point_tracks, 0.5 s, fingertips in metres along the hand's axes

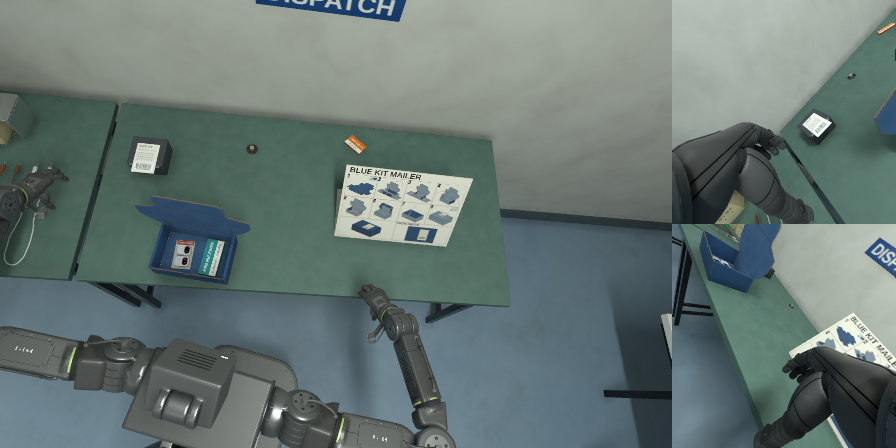R 98 251 1289, -13 32 94, -43 -87 24, 75, tips 13 -5 104, 18 83 105, 3 83 105, -10 84 102, -23 81 90. L -764 -85 1148, -10 28 96, -18 94 -29, 72, tips 13 3 104, 17 -82 105, 3 -82 105, -11 -82 102, -23 -82 88. Base. Camera 2227, 12 -36 -93
0: (375.3, 298.1, 1.177)
1: (373.7, 318.3, 1.278)
2: (359.9, 290.2, 1.301)
3 thumb: (0.013, -0.005, 0.104)
4 index: (0.018, 0.083, 0.105)
5 middle: (0.003, 0.083, 0.105)
6 ring: (-0.010, 0.084, 0.102)
7 little: (-0.023, 0.081, 0.090)
10: (31.5, 175.2, 1.033)
11: (51.0, 207.7, 1.135)
12: (63.7, 176.9, 1.162)
13 thumb: (0.013, 0.003, 0.104)
14 index: (0.017, -0.082, 0.105)
15 middle: (0.003, -0.082, 0.105)
16 ring: (-0.011, -0.082, 0.102)
17 little: (-0.023, -0.082, 0.088)
base: (0.000, 0.000, 0.000)

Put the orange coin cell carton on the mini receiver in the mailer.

0: (375.8, 297.4, 1.179)
1: (374.1, 317.8, 1.280)
2: (360.2, 289.6, 1.303)
5 middle: (0.003, 0.082, 0.105)
7 little: (-0.024, 0.083, 0.088)
10: (32.9, 174.6, 1.035)
11: (52.1, 207.2, 1.136)
12: (64.8, 176.4, 1.163)
13 thumb: (0.013, 0.004, 0.104)
17 little: (-0.023, -0.083, 0.089)
base: (0.075, -0.034, -0.164)
